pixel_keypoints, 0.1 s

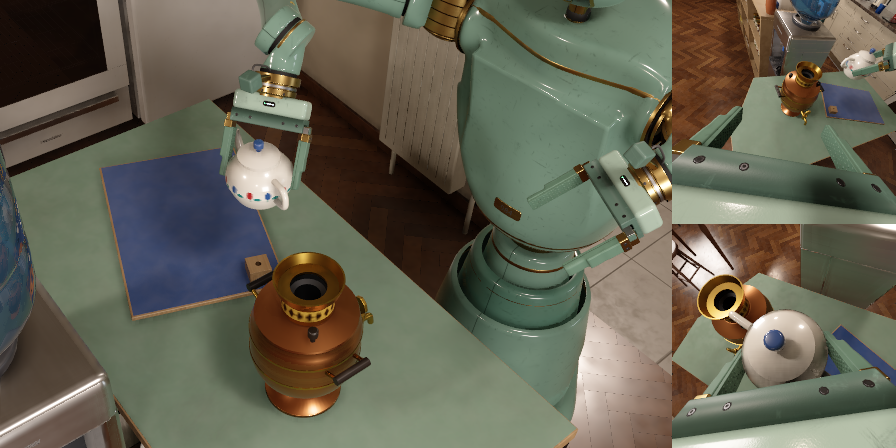R -115 -75 1270, -19 97 12, -97 -20 13, 100. L 287 10 1100, -84 49 24, -22 -71 67, 110. Base. Camera 1147, 6 -71 -70

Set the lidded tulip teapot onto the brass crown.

R459323475481454476409432474 L800442500698460500736565500 B500500500
